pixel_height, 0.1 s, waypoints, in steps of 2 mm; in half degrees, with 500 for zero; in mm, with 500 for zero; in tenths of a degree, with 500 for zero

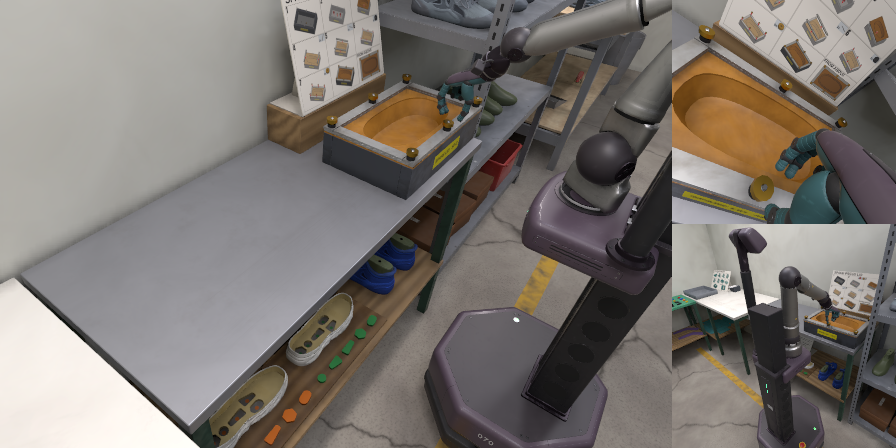R 346 533 1124, 0 100 0, -68 0 74, 37, tips 15 21 124, 23 73 125, 6 72 125, -10 40 66, -22 39 60. Base. Camera 1509, 4 64 77, 100 -7 0

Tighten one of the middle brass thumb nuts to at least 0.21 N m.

R449114487500489500499t500500500i500500500m500499500r500500500l500500500 B500500500
